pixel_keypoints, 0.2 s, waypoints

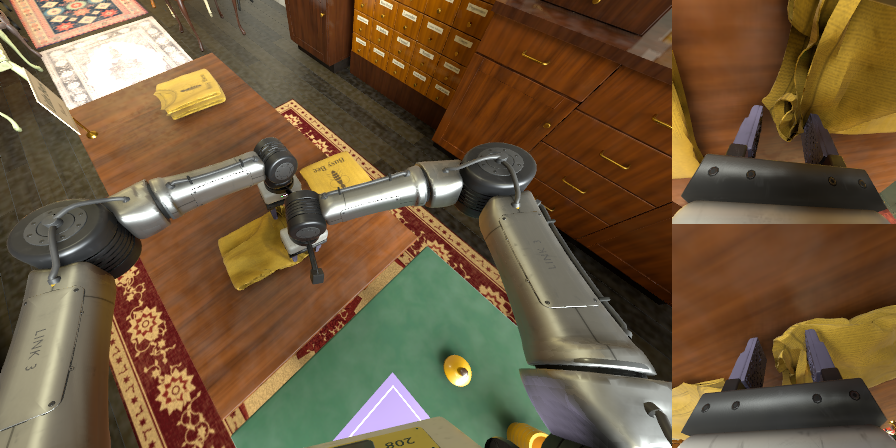R -83 63 575, -14 46 88, -86 37 -34, 50. L -147 -45 628, -10 53 84, -86 37 -34, 50. Base. Head -10 64. Camera 568, 0 -44 -90

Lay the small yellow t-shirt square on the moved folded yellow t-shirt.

R468505508 L442432508 B500500500 E499500
